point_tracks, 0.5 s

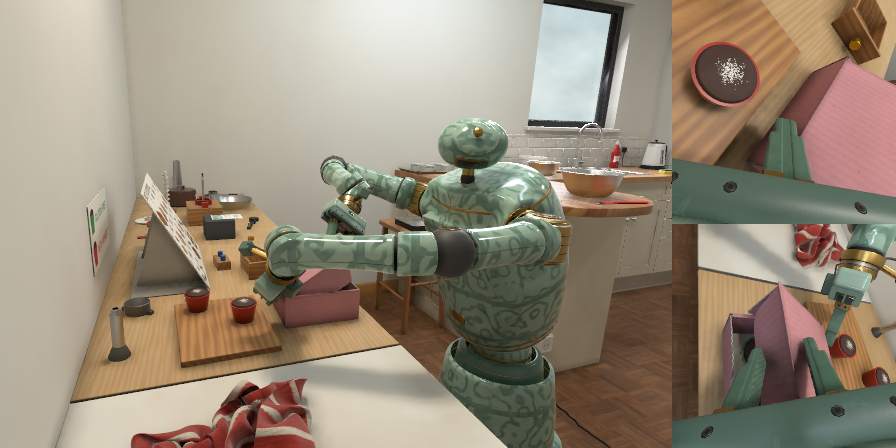R 0 63 1043, -22 76 -61, -72 -55 -43, 41. L -132 158 965, -22 52 82, 63 -57 53, 0. Base. Camera 448, 3 -97 -23
0: (345.3, 212.1, 1.117)
1: (343.8, 255.9, 1.056)
2: (325.7, 242.5, 1.031)
10: (281.5, 270.6, 0.866)
11: (278.4, 291.1, 0.970)
12: (272.1, 297.1, 0.960)
base: (0.000, 0.000, 0.000)

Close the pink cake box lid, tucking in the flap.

0: (346.8, 220.3, 1.123)
1: (344.9, 264.3, 1.062)
2: (326.9, 251.3, 1.037)
10: (281.5, 270.7, 0.866)
11: (278.5, 291.2, 0.971)
12: (272.1, 297.3, 0.960)
